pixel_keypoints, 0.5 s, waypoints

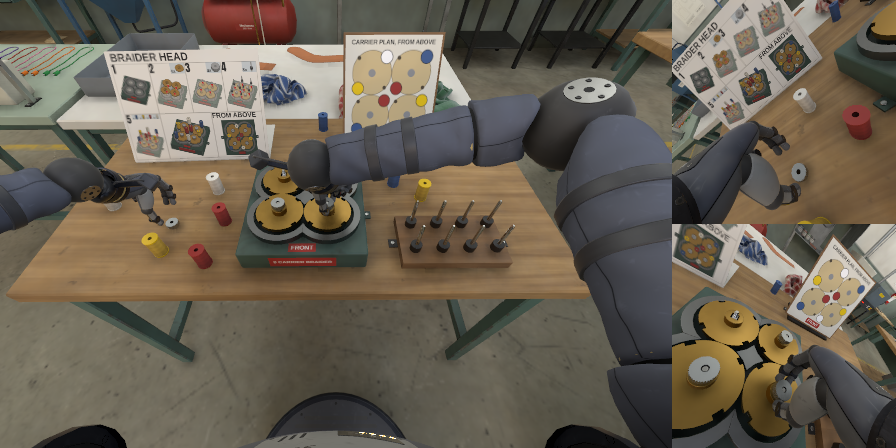R -21 -47 621, -1 62 79, 27 -76 59, 23, tips 11 26 124, 24 63 125, 6 65 125, -10 40 62, -21 40 56. L -418 -34 673, 0 62 79, 4 78 -62, 50, tips 15 -14 124, 24 -79 126, 6 -79 125, -10 -40 66, -21 -39 59. Base. Head 0 52. Camera 568, 0 -62 -78

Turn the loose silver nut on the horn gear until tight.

R487404504485473513492462494t508508498i499499500m500495499r499501499l500499501 L300421501323493504332463497t500500500i500499500m500499500r500500500l500500500
